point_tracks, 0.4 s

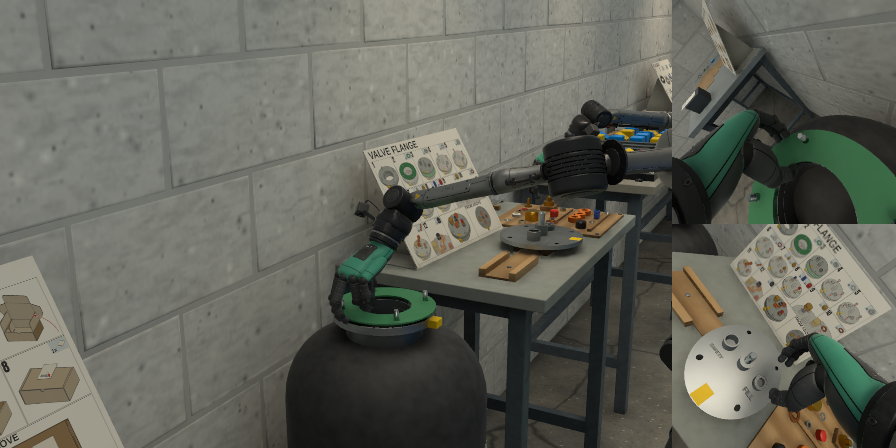R 536 -78 1987, 3 97 26, -98 -2 19, 43, tips 15 18 124, 24 76 126, 7 77 125, -10 40 66, -21 39 60. L 35 165 1488, 1 97 26, 80 -16 58, 41, tips 15 -19 124, 24 -75 125, 6 -75 125, -10 -43 56, -22 -42 51. Base. Camera 567, -3 -97 -26
0: (550.4, 144.6, 1.956)
1: (561.6, 192.2, 1.981)
2: (535.6, 191.9, 1.993)
3: (0.015, 0.018, 0.124)
4: (0.024, 0.076, 0.126)
5: (0.007, 0.077, 0.125)
6: (-0.010, 0.040, 0.066)
7: (-0.021, 0.039, 0.060)
10: (353.8, 249.9, 1.457)
11: (366.4, 307.4, 1.506)
12: (340.8, 314.8, 1.470)
13: (0.015, -0.019, 0.124)
14: (0.024, -0.075, 0.125)
15: (0.006, -0.075, 0.125)
16: (-0.010, -0.043, 0.056)
17: (-0.022, -0.042, 0.051)
base: (0.000, 0.000, 0.000)

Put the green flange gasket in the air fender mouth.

0: (550.4, 144.6, 1.956)
1: (561.7, 192.1, 1.981)
2: (535.5, 191.9, 1.993)
6: (-0.010, 0.040, 0.067)
10: (353.7, 249.6, 1.457)
11: (366.9, 306.9, 1.507)
12: (340.1, 314.6, 1.469)
13: (0.015, -0.017, 0.124)
14: (0.024, -0.076, 0.125)
15: (0.006, -0.076, 0.125)
